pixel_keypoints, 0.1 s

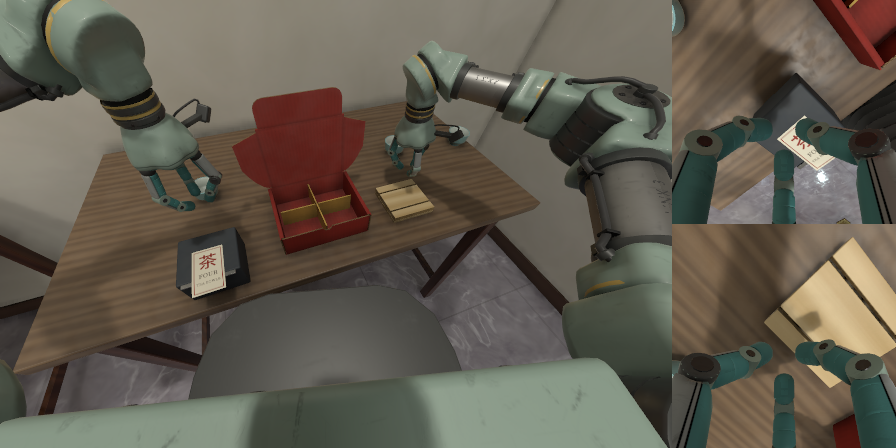R 198 -158 632, 11 54 84, -81 54 -24, 23, tips 0 -20 147, 17 10 147, -17 10 146. L -258 -52 426, 0 60 80, 100 -7 5, 23, tips 0 20 147, 17 -10 146, -17 -10 146. Base. Camera 491, 0 -61 -80

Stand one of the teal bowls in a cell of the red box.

R578355499577406500564419497i500500500m500500500 L320370499374456500347458499i500500500m500499500 B513477521
